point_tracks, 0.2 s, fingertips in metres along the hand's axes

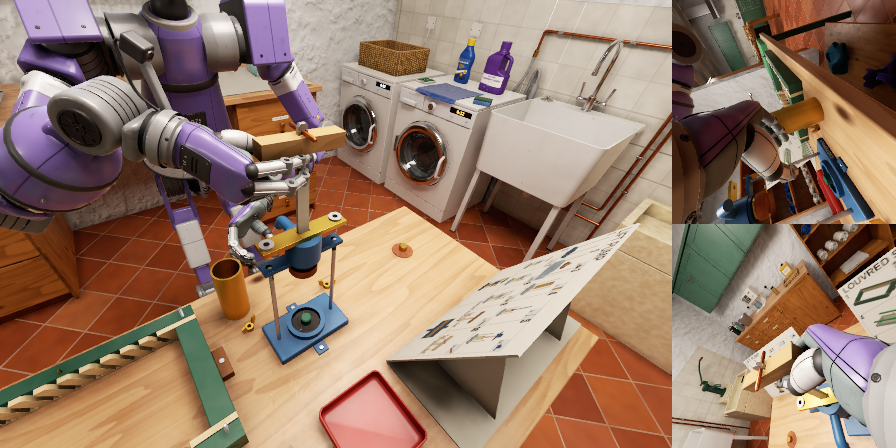R -47 -80 385, 80 -14 58, 48 73 -48, 0, tips 12 39 123, 23 51 125, 6 55 125, -10 43 55. L -162 72 651, 54 76 -37, 80 -34 48, 39, tips 15 -18 125, 21 -73 126, 4 -71 126, -12 -72 121. Base. Camera 572, 5 -78 -63
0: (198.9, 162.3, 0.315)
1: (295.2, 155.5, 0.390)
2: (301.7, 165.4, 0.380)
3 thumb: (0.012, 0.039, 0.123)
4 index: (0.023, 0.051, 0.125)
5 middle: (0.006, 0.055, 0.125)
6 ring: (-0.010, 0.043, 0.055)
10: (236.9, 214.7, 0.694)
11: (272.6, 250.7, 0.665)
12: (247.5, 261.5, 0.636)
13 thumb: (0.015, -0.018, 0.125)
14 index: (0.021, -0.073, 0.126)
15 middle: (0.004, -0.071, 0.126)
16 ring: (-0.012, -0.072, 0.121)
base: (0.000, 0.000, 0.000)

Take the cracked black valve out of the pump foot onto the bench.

0: (196.9, 159.5, 0.313)
1: (294.0, 153.1, 0.388)
2: (300.5, 163.0, 0.379)
3 thumb: (0.030, 0.079, 0.097)
4 index: (0.018, 0.031, 0.114)
5 middle: (0.005, 0.030, 0.107)
6 ring: (-0.010, 0.043, 0.056)
10: (249.9, 217.0, 0.655)
11: (284.1, 261.4, 0.648)
12: (263.0, 271.0, 0.624)
13 thumb: (0.015, -0.024, 0.125)
14 index: (0.021, -0.069, 0.125)
15 middle: (0.004, -0.068, 0.125)
16 ring: (-0.012, -0.069, 0.121)
